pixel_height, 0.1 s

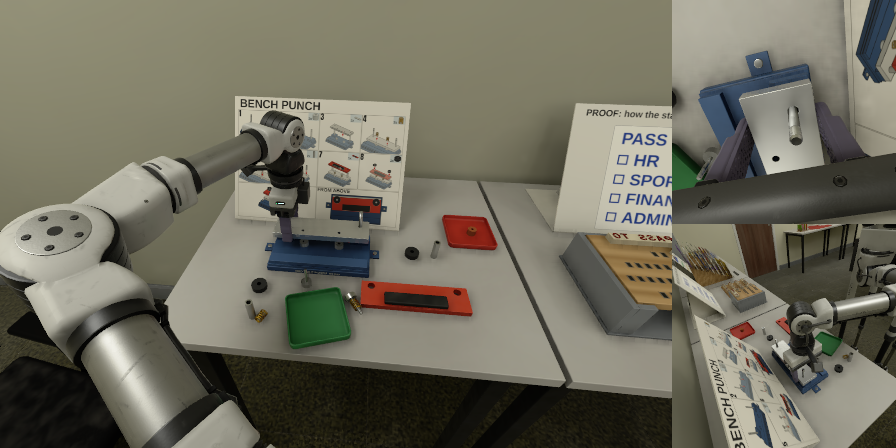R -102 458 536, -3 100 1, 10 -1 99, 58. Base. Head 5 40. Camera 515, 0 64 77, 100 0 0

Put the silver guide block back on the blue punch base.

R290227053500500499482 B500500500 E500500
